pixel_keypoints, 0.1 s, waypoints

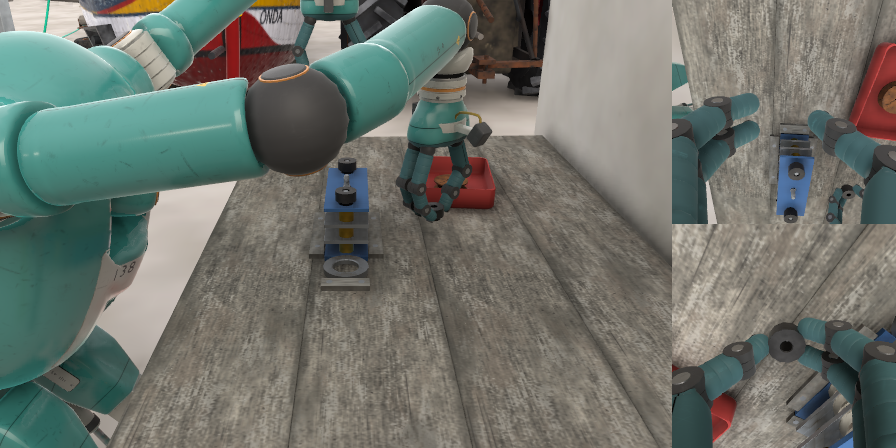R 134 -26 830, 2 91 42, -81 26 -53, 19, tips 0 -18 144, 12 18 146, -12 17 146. L -9 -243 997, 1 91 42, 100 0 -2, 36, tips 0 27 145, 12 -26 146, -12 -26 146. Base. Camera 385, -2 -91 -42

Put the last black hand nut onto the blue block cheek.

R574263478575397476566403481t500512496i500490497m500491497 L492162500509278499478278500t500500500i500500500m500499500 B500500500
